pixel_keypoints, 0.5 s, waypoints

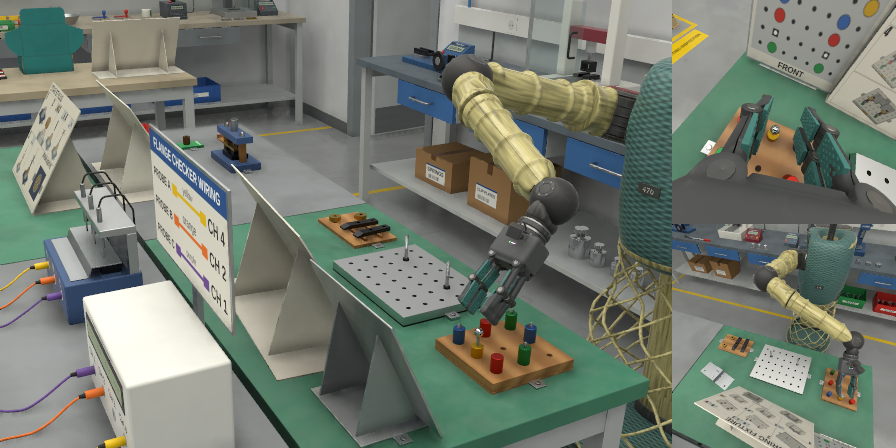R 254 141 1380, -59 79 -18, -60 -29 75, 39. Camera 753, 1 -93 -37

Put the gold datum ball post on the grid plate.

R674589509649679509625660509
